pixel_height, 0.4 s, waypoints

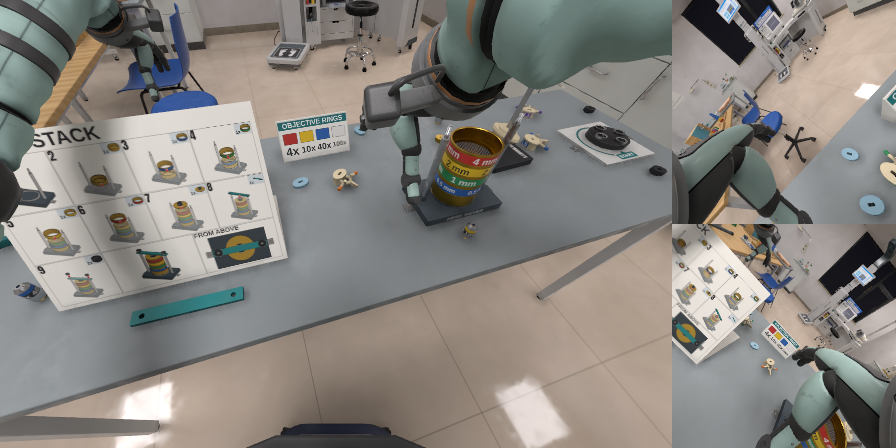R 59 195 246, -1 100 0, -26 0 97, 81, tips 13 -29 91, 18 107 93, 4 107 93. L -345 235 533, 0 100 0, 27 0 -96, 81, tips 13 29 92, 18 -107 92, 3 -108 94. Base. Head 0 36. Camera 475, 0 79 62, 100 0 0

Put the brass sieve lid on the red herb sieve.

R385161280t500500500i500500500m500500500 L162085240t499500501i500500500m500500500 B462621461
